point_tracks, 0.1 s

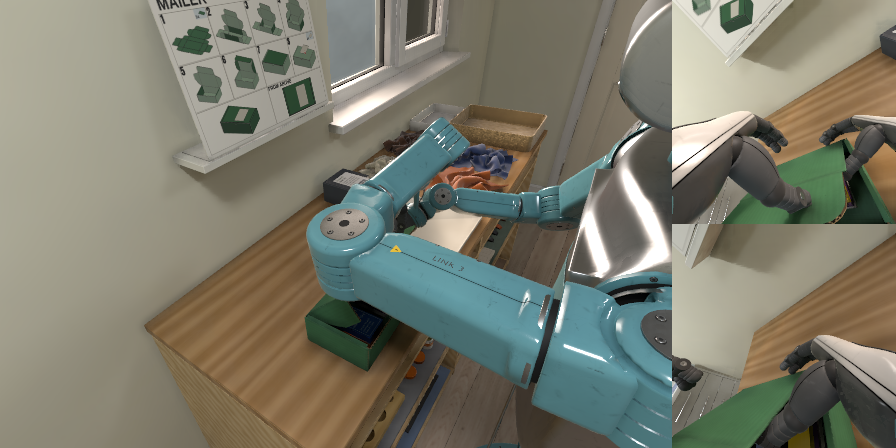R 76 63 873, -47 65 -59, -72 10 68, 81, tips 16 -6 122, 21 87 126, 4 93 125. L 87 10 773, 6 81 58, 97 10 -23, 68, tips 15 -5 124, 21 -87 125, 5 -87 125. Base. Camera 686, -6 -81 -58
0: (388.1, 217.0, 0.945)
1: (385.7, 249.3, 0.839)
2: (351.2, 251.5, 0.908)
3: (0.016, -0.006, 0.122)
4: (0.021, 0.087, 0.126)
5: (0.004, 0.093, 0.125)
10: (378.4, 175.5, 0.704)
11: (399.5, 229.9, 0.763)
12: (356.8, 225.7, 0.783)
13: (0.015, -0.005, 0.124)
14: (0.021, -0.087, 0.125)
15: (0.005, -0.087, 0.125)
base: (0.000, 0.000, 0.000)

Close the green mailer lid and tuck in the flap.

0: (388.1, 216.7, 0.944)
1: (384.9, 249.2, 0.840)
2: (351.9, 251.2, 0.906)
3: (0.019, -0.004, 0.122)
4: (0.021, 0.088, 0.125)
5: (0.004, 0.089, 0.125)
10: (380.9, 179.0, 0.705)
11: (401.8, 233.1, 0.764)
12: (358.6, 228.7, 0.784)
13: (0.015, -0.004, 0.124)
14: (0.021, -0.088, 0.125)
